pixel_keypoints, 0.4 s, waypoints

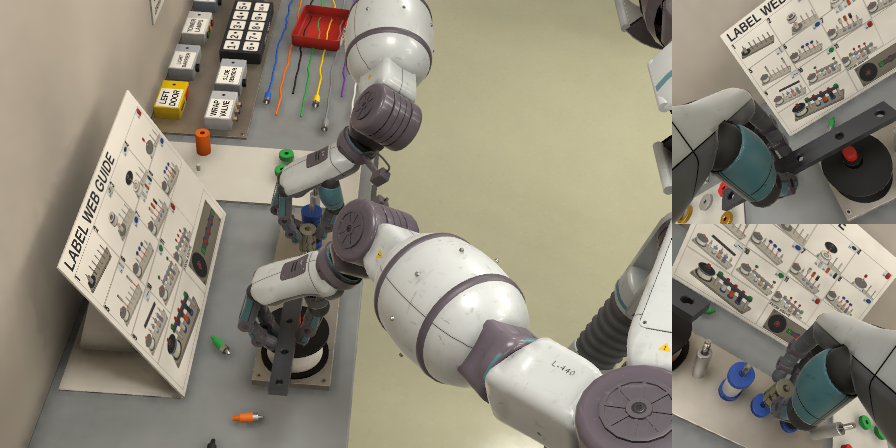R -46 8 1679, -2 74 67, -100 -8 5, 18, tips 21 37 153, 34 76 155, 8 75 154. L -69 152 1433, -2 73 69, 100 8 -5, 20, tips 21 -37 153, 29 -78 155, 6 -78 154. Base. Camera 2088, 2 -74 -67

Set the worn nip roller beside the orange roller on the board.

R471374476478463477464462477t503524492i497486495m500491496 L449571500459660500442659500t502480493i500514496m500507497 B500500500
